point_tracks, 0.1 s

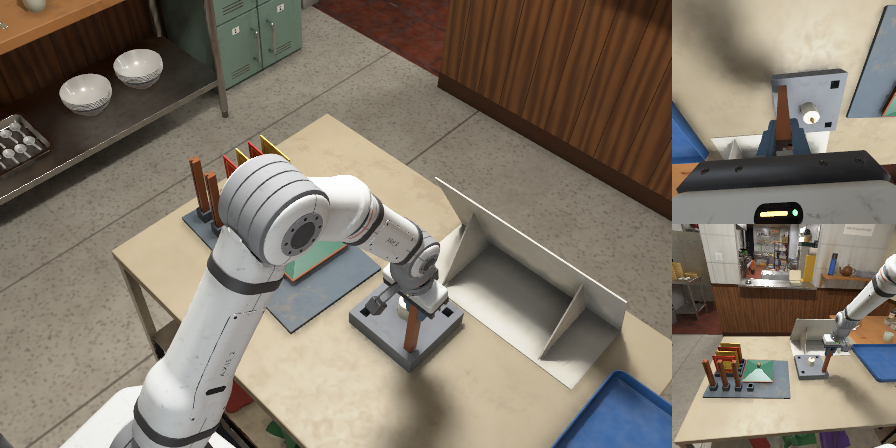R 150 158 1231, 14 53 84, -71 -54 46, 17. Base. Camera 1207, 1 -65 -76
0: (413.6, 278.7, 1.130)
1: (424.0, 314.7, 1.222)
2: (408.7, 302.7, 1.239)
base: (0.000, 0.000, 0.000)

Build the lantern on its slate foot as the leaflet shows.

0: (413.1, 279.8, 1.133)
1: (420.3, 312.8, 1.229)
2: (412.0, 306.4, 1.238)
